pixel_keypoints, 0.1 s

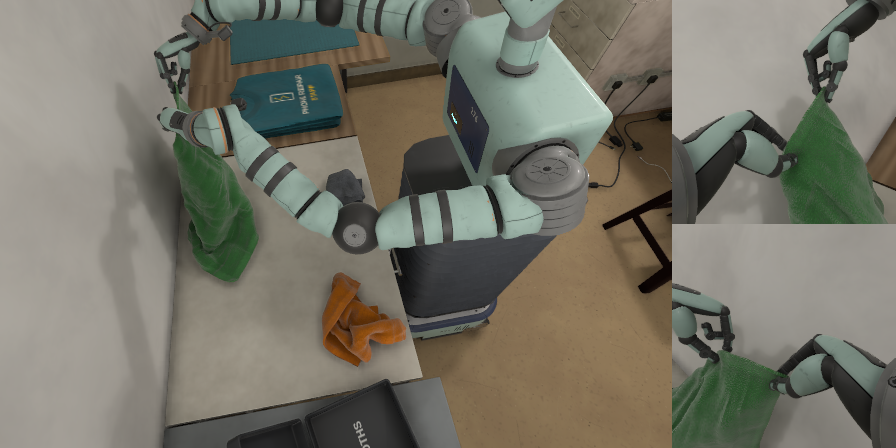R -353 -298 781, -14 85 50, -88 12 -45, 0, tips 12 32 105, 14 44 106, 5 38 53. L -334 -197 758, -34 9 94, 88 39 29, 0, tips 13 -33 103, 14 -45 104, 6 -38 53. Base. Camera 1648, -5 -51 -86

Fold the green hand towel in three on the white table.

R335202514345294513335293513t502516494i503484493m500500500 L341325516351361515339352513t501490496i502510496 B500500500
